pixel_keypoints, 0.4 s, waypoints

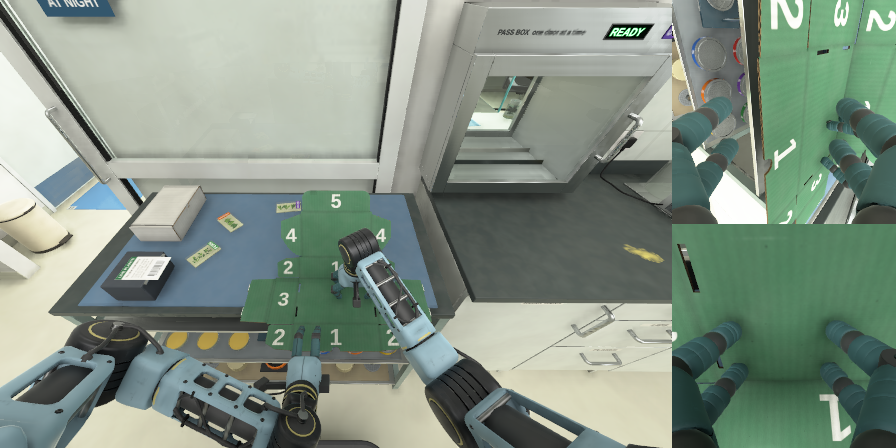R 48 184 697, 0 61 79, -100 0 0, 61, tips 19 -38 131, 19 38 131, -19 38 131, -19 -38 131. L -61 292 573, 0 -9 100, 0 -100 -9, 75, tips 18 46 131, 19 -46 131, -19 -45 131, -19 45 131. Base. Head 0 45. Camera 1528, 0 -71 -71

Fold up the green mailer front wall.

R515572515532600511500601516t500501500i500514501m500501500r500500500 L465739510472651508472713508t500500500i500500500m500500500r500500500 B500500500 E500500
